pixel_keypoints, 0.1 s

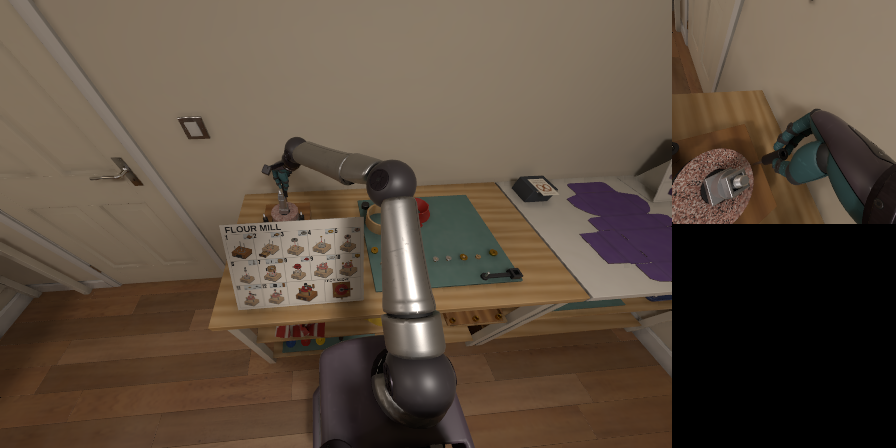R -207 -149 884, -1 63 77, -68 -57 46, 9, tips 15 34 124, 24 57 126, 6 58 125, -10 43 56, -22 42 51. Base. Camera 759, 0 -65 -76

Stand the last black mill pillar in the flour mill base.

R443417536449455535447451529t501509498i499495498m500496498r500500500l500500500 B500500500
